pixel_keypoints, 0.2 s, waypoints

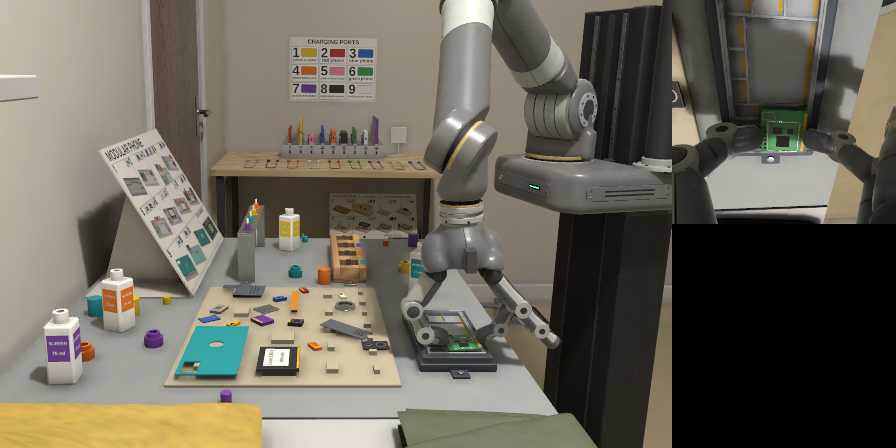R 182 167 966, 5 97 23, 100 -6 2, 37, tips 0 -32 158, 30 114 166, 0 28 161, -30 118 163. Camera 407, 2 -97 -23

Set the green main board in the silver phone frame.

R624555500610677501639674500t500501499i500505495m500497499r500502499
